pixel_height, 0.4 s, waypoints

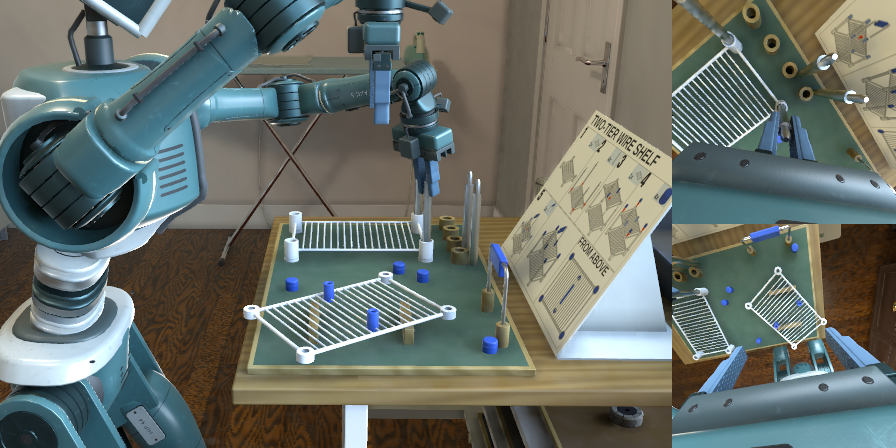R 62 209 1128, 0 100 0, 1 0 -100, 110. L 174 415 1422, 17 98 14, 65 0 -76, 15. Base. Camera 573, 0 32 95, 100 0 0

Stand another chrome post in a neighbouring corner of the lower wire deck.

R378106363 L427198135499500500485
